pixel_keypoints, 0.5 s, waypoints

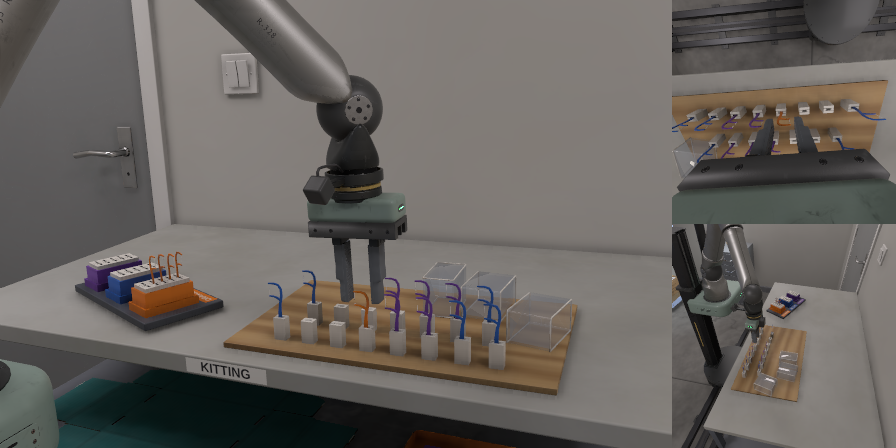R 32 83 839, 7 97 22, -92 -2 40, 29. Base. Camera 359, -5 -97 -23

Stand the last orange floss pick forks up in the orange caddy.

R518465502543608501507605501
